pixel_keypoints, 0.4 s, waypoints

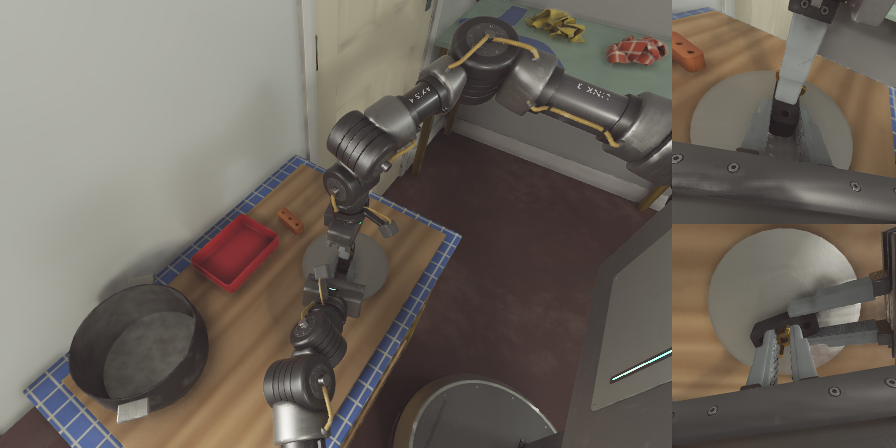R 22 53 771, -2 62 78, -37 72 -58, 13. L 16 87 773, 22 -50 84, 97 19 -13, 26. Base. Camera 706, 2 -62 -78

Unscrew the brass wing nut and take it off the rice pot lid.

R512479498507529492512539504 L494618502511563504502560500 B500500500
